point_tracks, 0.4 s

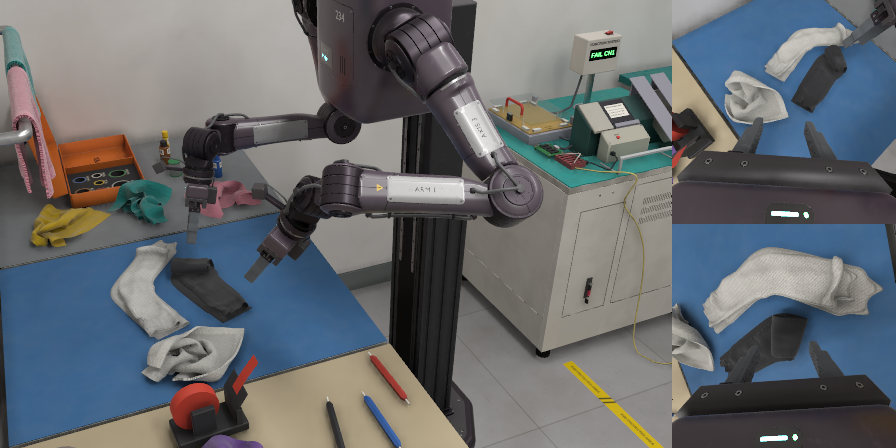R -328 23 1694, -15 97 20, -19 -22 96, 71. L -145 80 1417, -54 61 58, 35 -47 81, 59. Base. Camera 1744, -1 -86 -50
0: (196.5, 181.4, 1.670)
1: (190.8, 237.9, 1.651)
2: (190.5, 228.4, 1.738)
10: (290.5, 226.9, 1.346)
11: (267.4, 254.4, 1.449)
12: (249.5, 275.8, 1.385)
base: (0.000, 0.000, 0.000)

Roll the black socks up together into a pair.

0: (195.5, 179.8, 1.686)
1: (189.9, 235.0, 1.653)
2: (190.2, 229.0, 1.746)
10: (290.0, 226.6, 1.347)
11: (267.0, 254.2, 1.449)
12: (249.0, 275.5, 1.385)
